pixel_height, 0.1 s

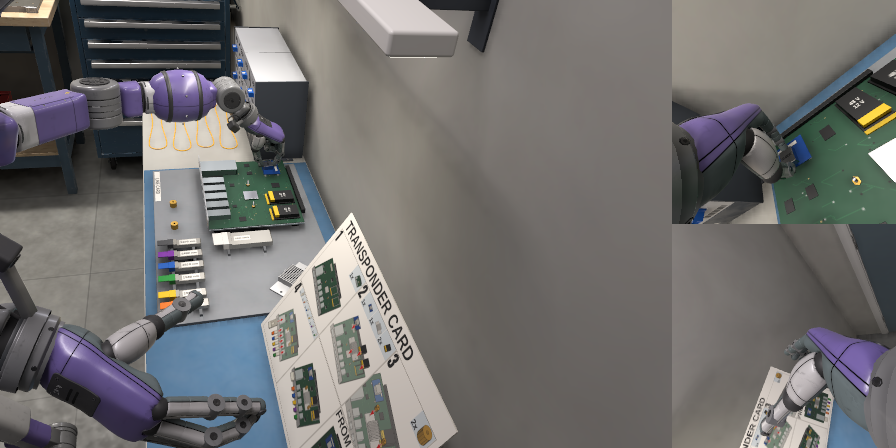R -60 401 309, 72 27 64, 57 30 -76, 96, tips 15 -12 123, 21 106 124, 4 106 125, -13 107 122. L -93 760 1214, -2 100 9, -96 0 -28, 10, tips 15 -28 124, 16 -63 125, 7 -45 62, -10 -43 55. Base. Camera 815, 7 61 79, 99 -11 0

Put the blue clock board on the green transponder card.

L267161055500500500490t502483495i502516495m500500500r500501501
